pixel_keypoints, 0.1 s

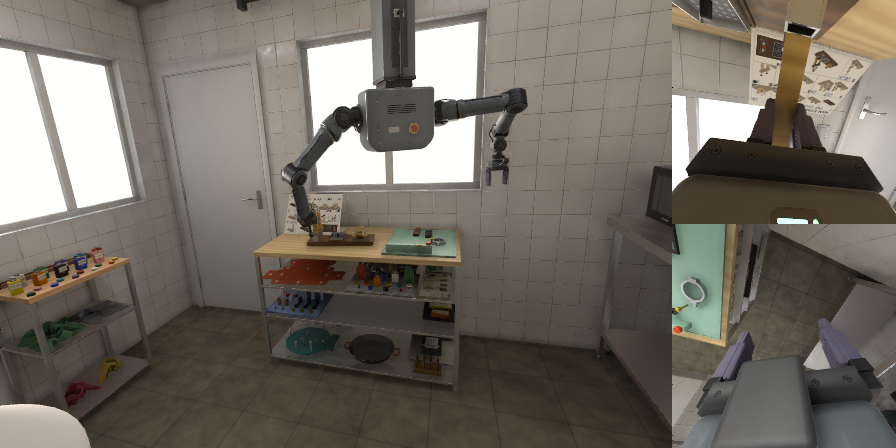R 904 -230 1919, 7 97 25, 97 -12 19, 94. L -133 -23 2082, 19 0 98, -98 2 19, 27. Base. Camera 655, -7 -97 -25

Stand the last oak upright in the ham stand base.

L472494501476494499479494502
